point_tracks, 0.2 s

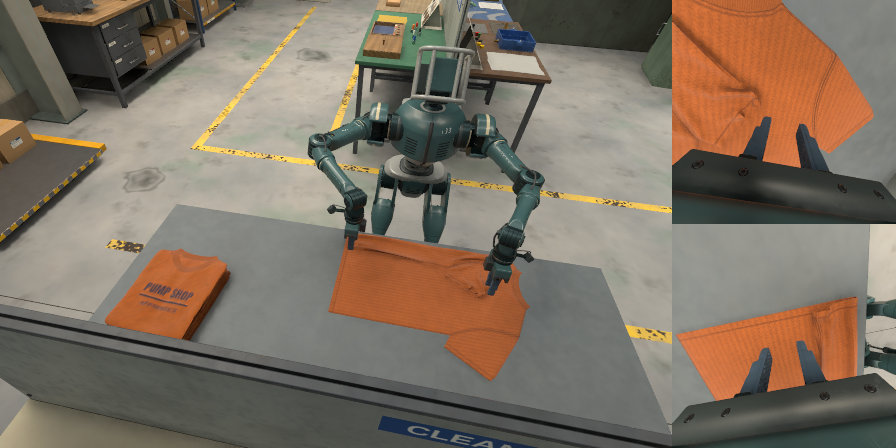R 58 68 1354, -3 71 70, 18 -68 71, 35. L 517 212 1226, -7 82 57, -19 55 -82, 36. Base. Camera 1906, 3 -72 -70
0: (352.8, 218.0, 1.270)
1: (349.6, 247.0, 1.334)
2: (351.8, 236.2, 1.373)
10: (500.8, 258.8, 1.158)
11: (490.5, 292.1, 1.203)
12: (487.9, 280.7, 1.249)
base: (0.000, 0.000, 0.000)

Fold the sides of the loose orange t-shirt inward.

0: (352.8, 218.1, 1.270)
1: (349.6, 247.1, 1.334)
2: (351.8, 236.2, 1.374)
10: (500.7, 258.8, 1.159)
11: (490.5, 292.1, 1.204)
12: (487.9, 280.7, 1.249)
base: (0.008, 0.000, -0.004)
